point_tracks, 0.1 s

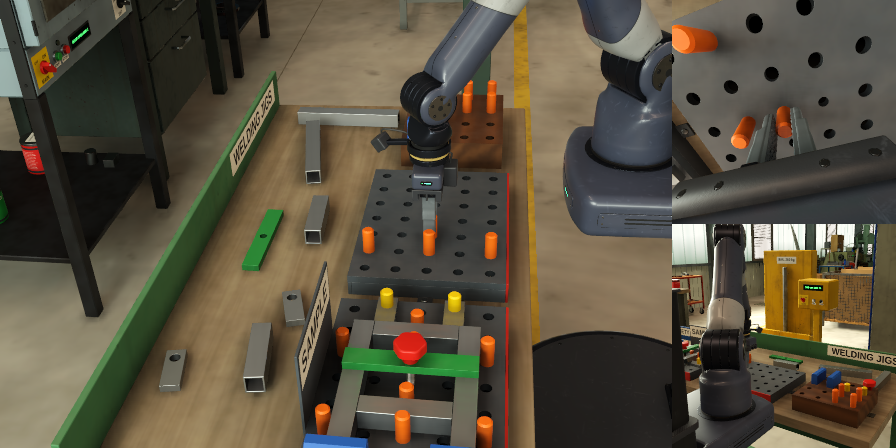R 158 -5 1423, 7 84 54, 17 -55 82, 19. Base. Camera 842, -6 -84 -54
0: (428.2, 157.4, 1.358)
1: (428.2, 226.6, 1.407)
2: (430.1, 214.1, 1.439)
base: (0.000, 0.000, 0.000)

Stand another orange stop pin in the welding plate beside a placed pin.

0: (427.5, 158.3, 1.359)
1: (427.6, 229.7, 1.403)
2: (430.1, 212.4, 1.446)
